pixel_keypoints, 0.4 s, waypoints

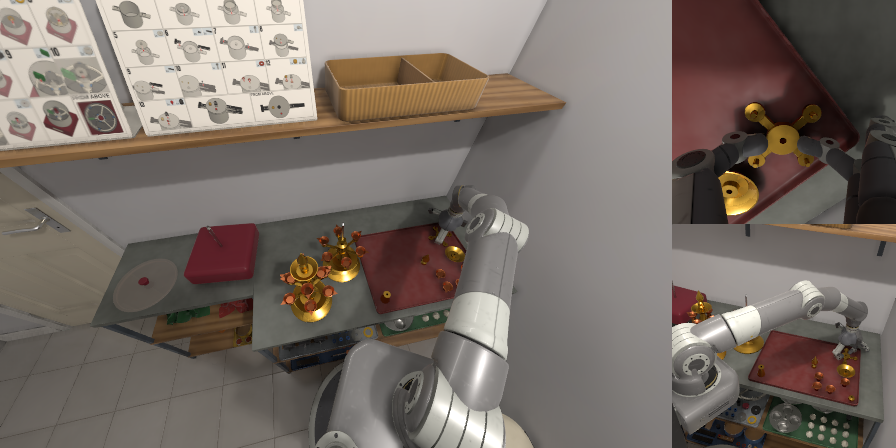R 519 55 1110, 4 59 81, 55 -68 48, 35, tips 0 -32 158, 30 115 165, 0 26 161, -30 118 163. Base. Head 18 50. Camera 908, 0 -64 -77

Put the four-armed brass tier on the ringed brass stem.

R614489484603516488606507482t500508497i500501499m500487494r500495504 B500500500
